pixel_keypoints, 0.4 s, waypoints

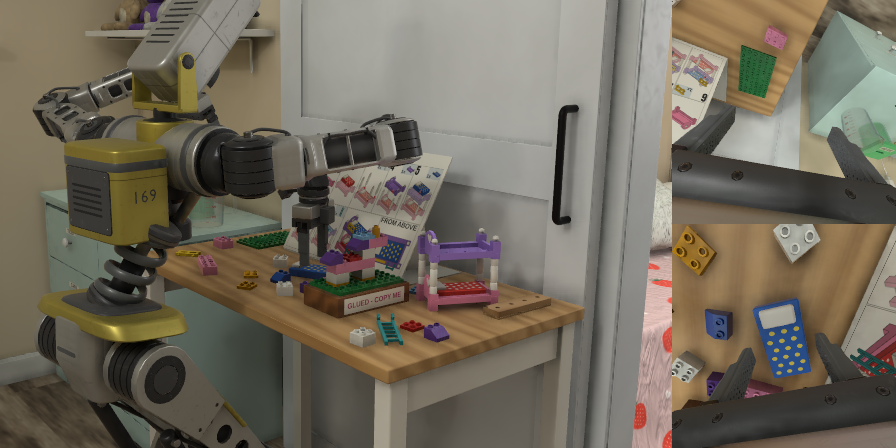R -49 70 1792, -1 98 22, 44 -19 88, 72. L -321 -205 2016, 29 81 51, -74 -15 66, 110. Base. Camera 498, 1 -98 -21

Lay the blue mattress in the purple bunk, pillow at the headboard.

R478481503468568503487554503 B500500500
